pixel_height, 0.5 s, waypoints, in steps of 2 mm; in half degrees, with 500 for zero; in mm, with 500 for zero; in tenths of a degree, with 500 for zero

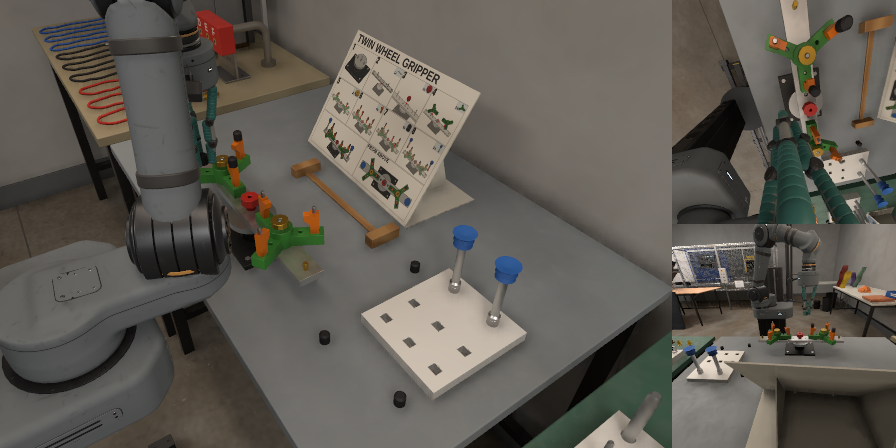R -240 476 788, 1 100 -1, 44 0 90, 17. Base. Camera 1523, 0 63 78, 100 0 0

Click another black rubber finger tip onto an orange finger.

R187134517502500501491 B500500500
